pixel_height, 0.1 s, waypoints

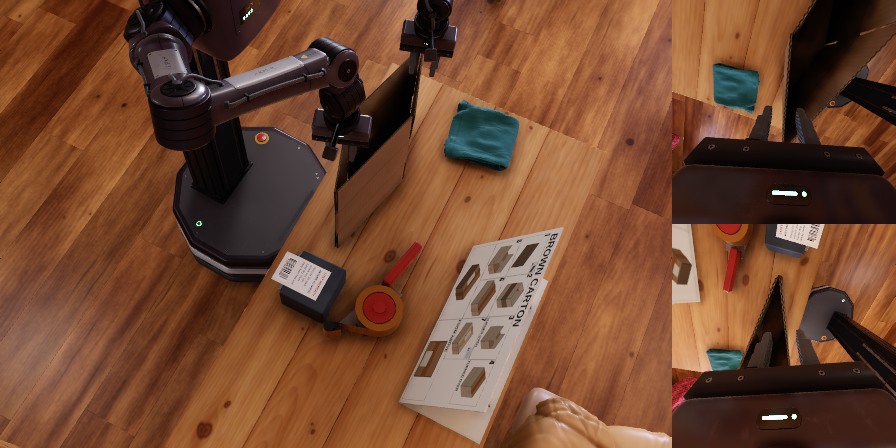R 15 1303 765, 1 100 1, -99 0 17, 34. L 192 1302 977, -2 100 -4, -98 -1 17, 34. Base. Camera 1624, 0 91 42, 100 0 0

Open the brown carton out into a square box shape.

R342148320499498500500 L420073320504497498500 B500500500
